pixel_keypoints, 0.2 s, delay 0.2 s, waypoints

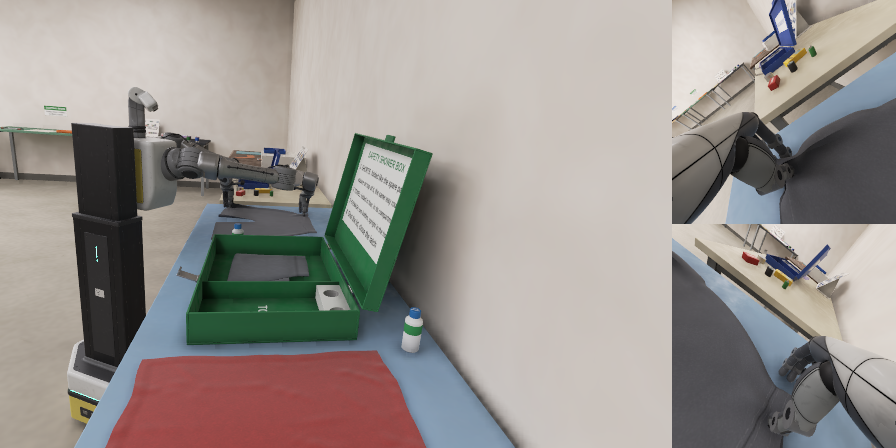R -187 -67 2236, -9 96 28, -19 -29 94, 54, tips 13 16 134, 25 86 135, 6 86 135, -11 87 131. L -601 -104 2251, -9 94 32, 22 34 -92, 0, tips 18 -46 132, 27 -59 137, 2 -53 134, -11 -50 131. Base. Camera 557, 8 -96 -26

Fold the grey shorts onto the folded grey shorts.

R467451500467484504465479497t500504499i500498501m500498500r500496500 L394440501394472501394471501t505463479i492529485m503511494r500498501 B500500500
